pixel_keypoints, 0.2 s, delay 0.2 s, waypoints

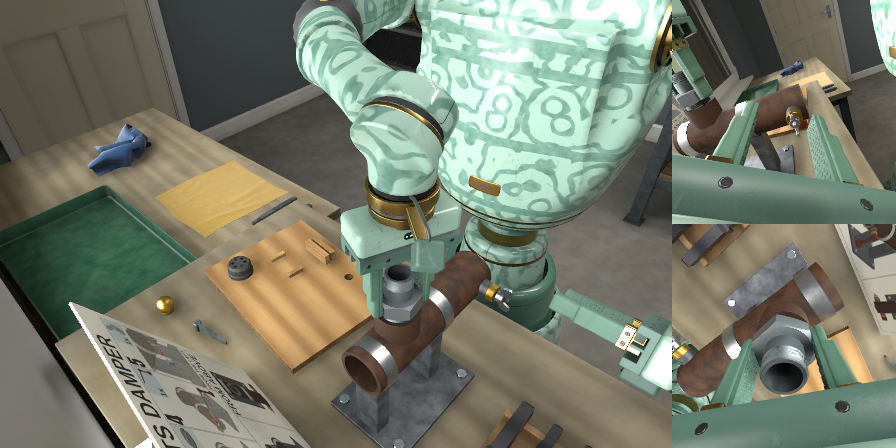R 70 80 545, 6 79 61, -93 27 -26, 48. L 270 91 565, -71 -41 58, 61 4 79, 47. Base. Camera 609, -5 -79 -62

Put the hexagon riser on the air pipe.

R562480503583621463537595541 L845704500737613504722620497 B500500500
